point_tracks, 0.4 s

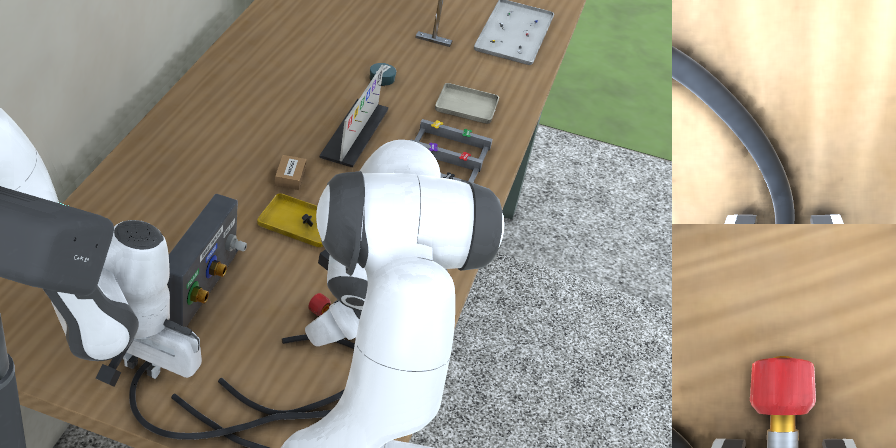R 1 157 1828, -53 29 80, 68 -43 60, 40. L -313 228 1708, -10 76 64, -91 -33 26, 28. Camera 1320, 9 -76 -64
0: (374.0, 297.3, 1.732)
1: (323.7, 322.0, 1.810)
2: (347.0, 305.5, 1.846)
10: (139.8, 311.5, 1.630)
11: (128.8, 358.4, 1.714)
12: (154.0, 369.2, 1.702)

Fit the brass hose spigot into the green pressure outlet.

0: (373.3, 299.2, 1.735)
1: (331.0, 318.2, 1.825)
2: (338.8, 312.7, 1.837)
10: (139.9, 313.0, 1.632)
11: (136.3, 362.8, 1.712)
12: (146.8, 367.4, 1.707)
